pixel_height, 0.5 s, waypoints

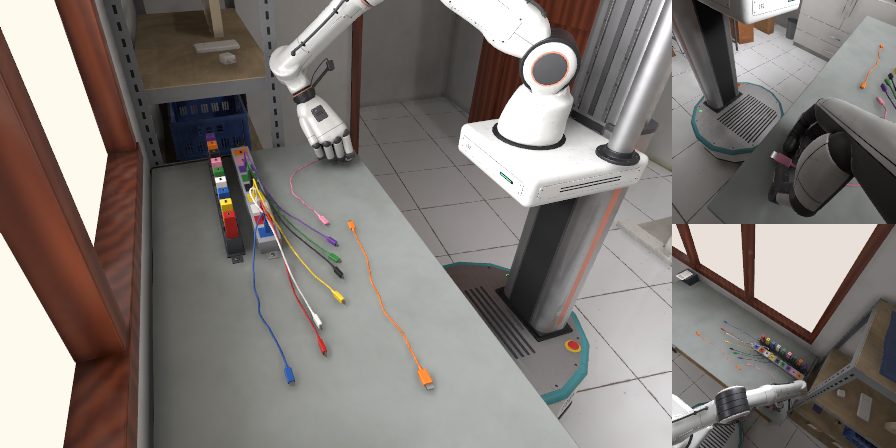R 12 649 1194, 21 93 31, 52 16 -84, 12, tips 24 43 154, 25 90 157, 9 61 105, -14 57 94, -31 55 84. Base. Camera 651, 0 61 80, 100 0 0

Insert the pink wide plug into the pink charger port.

R339153003500500500493t500505500i500494500m500500500r500500500l500500500 B500500500
